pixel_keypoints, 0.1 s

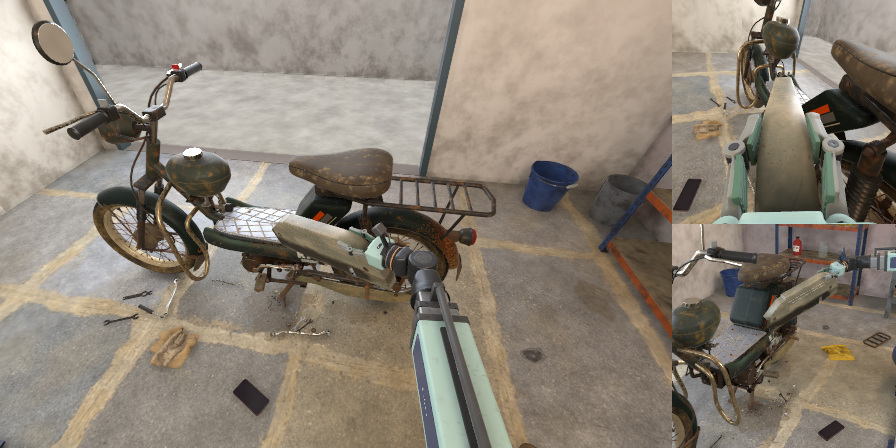R 36 42 883, -76 -30 58, 59 -68 44, 44. Base. Head 3 41. Camera 1357, 0 -75 -66

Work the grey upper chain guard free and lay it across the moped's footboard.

R519539503482523512495503503 B500500500
